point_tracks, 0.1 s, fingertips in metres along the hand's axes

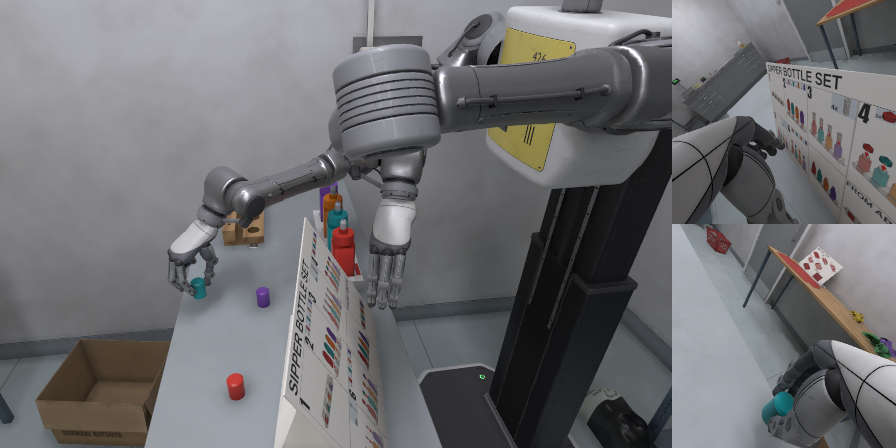R -311 136 967, 0 86 52, -78 32 -53, 22, tips 15 28 134, 26 66 136, 7 68 135, -11 46 60. L 82 100 787, 0 86 51, 20 -50 84, 104, tips 9 10 133, 25 -112 135, 6 -113 135, -11 -113 131. Base. Camera 696, 1 -86 -51
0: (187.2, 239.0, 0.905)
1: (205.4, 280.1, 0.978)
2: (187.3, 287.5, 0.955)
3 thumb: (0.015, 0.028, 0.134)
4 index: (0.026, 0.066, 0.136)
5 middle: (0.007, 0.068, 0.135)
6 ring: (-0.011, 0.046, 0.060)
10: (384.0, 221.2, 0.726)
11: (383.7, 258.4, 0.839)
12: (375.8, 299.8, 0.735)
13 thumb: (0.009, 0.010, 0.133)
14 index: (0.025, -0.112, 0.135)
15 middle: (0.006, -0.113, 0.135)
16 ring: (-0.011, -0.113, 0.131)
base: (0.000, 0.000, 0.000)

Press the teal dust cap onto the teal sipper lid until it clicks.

0: (195.6, 233.5, 0.909)
1: (210.0, 275.9, 0.979)
2: (198.7, 280.8, 0.964)
3 thumb: (0.016, 0.051, 0.127)
4 index: (0.024, 0.053, 0.131)
5 middle: (0.006, 0.059, 0.131)
6 ring: (-0.011, 0.047, 0.060)
10: (384.2, 221.2, 0.726)
11: (383.8, 258.4, 0.839)
12: (375.9, 299.7, 0.735)
